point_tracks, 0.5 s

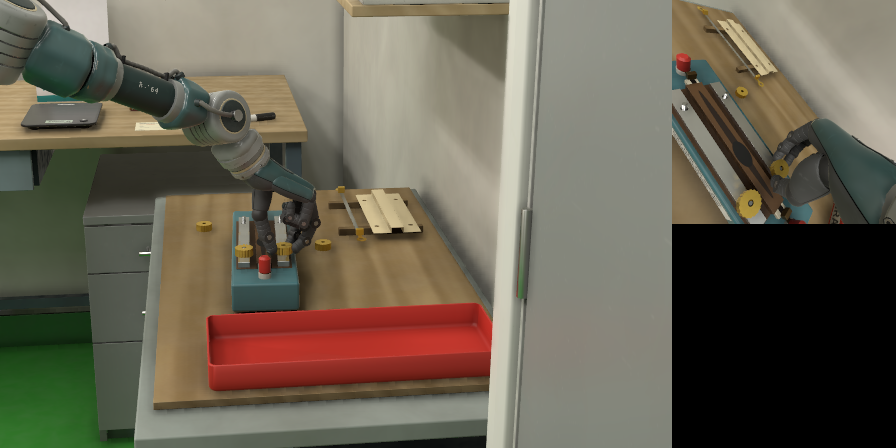R -75 28 1593, -1 95 32, 89 -14 44, 17, tips 14 29 124, 24 60 125, 6 62 125, -10 42 56, -22 42 51. Base. Camera 623, 0 -95 -32
0: (282.2, 160.9, 1.555)
1: (270.8, 244.2, 1.585)
2: (294.2, 240.5, 1.601)
3: (0.014, 0.029, 0.124)
4: (0.024, 0.060, 0.125)
5: (0.006, 0.062, 0.125)
6: (-0.010, 0.042, 0.056)
7: (-0.022, 0.042, 0.051)
base: (0.000, 0.000, 0.000)

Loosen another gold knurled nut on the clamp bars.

0: (281.8, 160.8, 1.554)
1: (278.2, 244.5, 1.583)
2: (287.0, 240.1, 1.601)
3: (0.016, 0.046, 0.119)
4: (0.022, 0.051, 0.122)
5: (0.006, 0.055, 0.123)
6: (-0.011, 0.042, 0.056)
7: (-0.021, 0.042, 0.051)
